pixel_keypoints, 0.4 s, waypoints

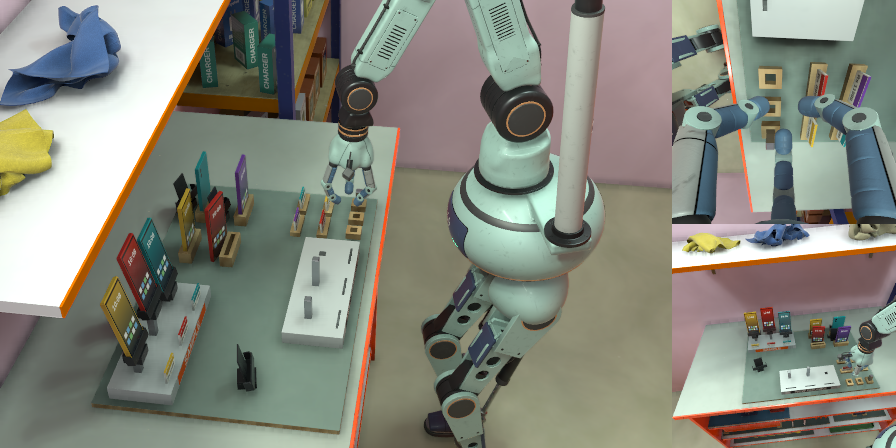R 25 -60 1839, -6 78 62, -82 -39 42, 31, tips 0 -24 147, 20 12 147, -21 11 146. Base. Camera 1231, 0 -77 -63

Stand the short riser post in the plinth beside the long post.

R524364548532438547513427547t500500500i500500500m500501500
